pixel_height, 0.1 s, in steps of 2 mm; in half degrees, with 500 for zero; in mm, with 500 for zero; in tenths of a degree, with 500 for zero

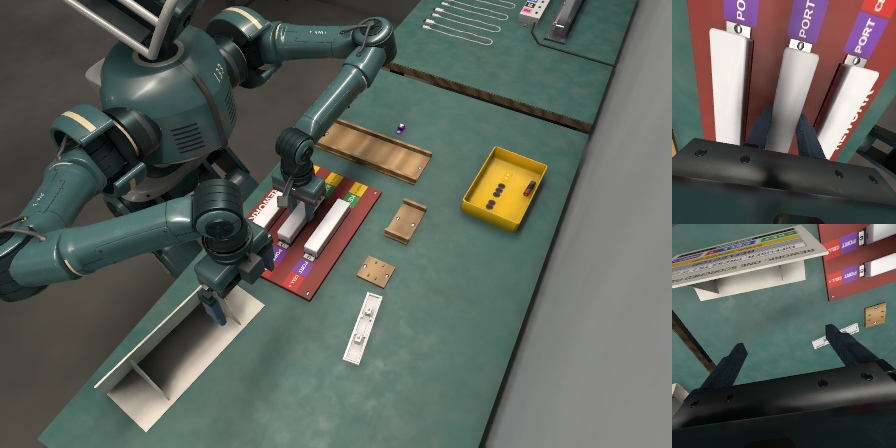R -156 688 394, 0 100 0, 56 0 83, 110. L -89 877 709, 0 100 0, -87 0 49, 33. Base. Camera 1682, -1 79 61, 100 1 0

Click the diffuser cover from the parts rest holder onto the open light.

L301213399500500500489
